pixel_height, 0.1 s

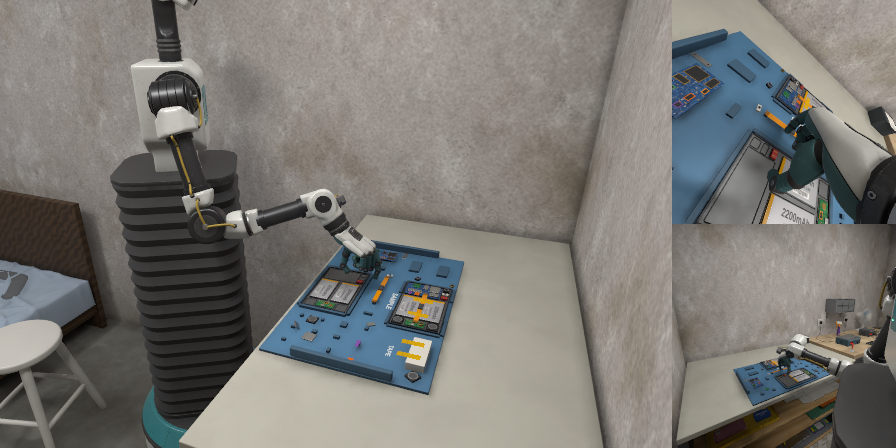R 69 637 1115, 0 100 0, 95 0 -33, 43, tips 16 8 121, 14 89 124, 6 43 74, -10 41 66, -21 40 59. Base. Camera 682, 0 40 91, 100 0 0

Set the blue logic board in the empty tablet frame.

R362267049499480500503t501497503i500500501m500500500r500500500l499500500 B500500500
